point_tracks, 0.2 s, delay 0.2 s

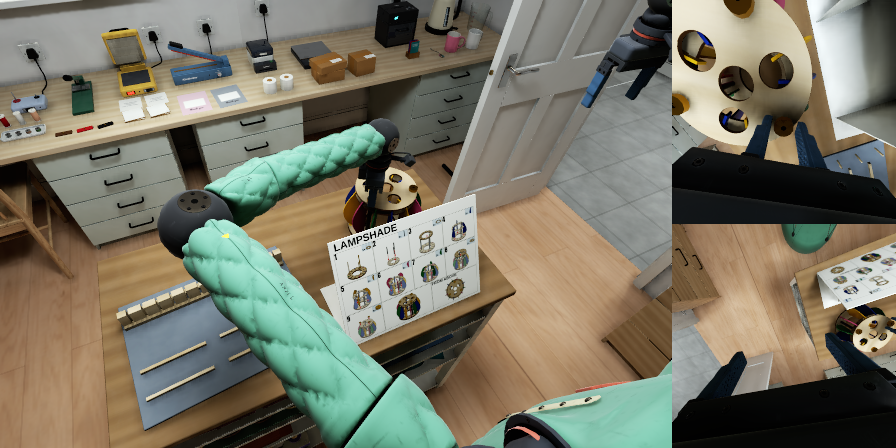R 587 -272 829, -3 65 76, -95 21 -23, 110. L 102 -74 1097, -3 65 76, -15 74 -65, 33. Base. Camera 970, 3 -65 -76
0: (646.1, 38.8, 0.738)
1: (633.7, 91.4, 0.843)
2: (585.5, 100.0, 0.814)
10: (376.0, 164.1, 1.006)
11: (370.4, 203.5, 1.079)
12: (371.9, 190.3, 1.114)
base: (0.000, 0.000, 0.000)

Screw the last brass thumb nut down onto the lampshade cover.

0: (645.9, 39.0, 0.738)
1: (633.6, 91.5, 0.844)
2: (585.5, 100.1, 0.815)
10: (375.7, 164.0, 1.006)
11: (374.0, 200.4, 1.087)
12: (368.2, 193.1, 1.106)
